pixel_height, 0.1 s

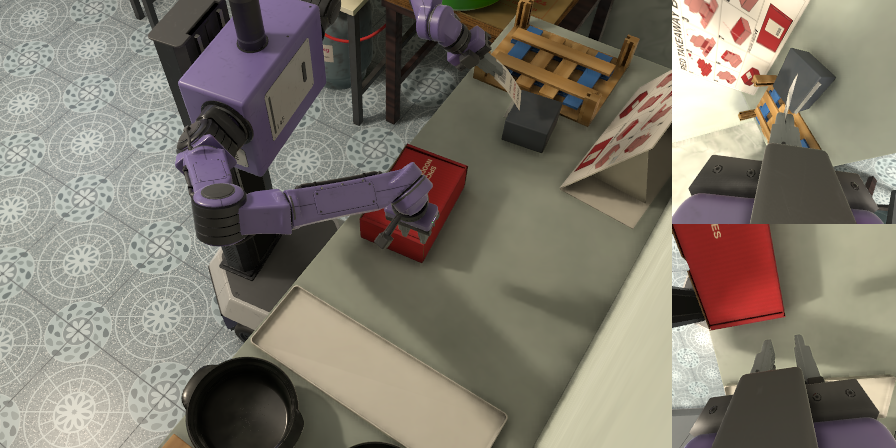R 95 1214 786, 13 98 17, 88 -3 -48, 30. L 315 1195 1230, 74 67 -7, -67 74 6, 0. Base. Camera 1387, -5 83 56, 100 6 0

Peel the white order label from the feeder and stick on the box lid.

R415231173 L482082200503503501499 B500500500
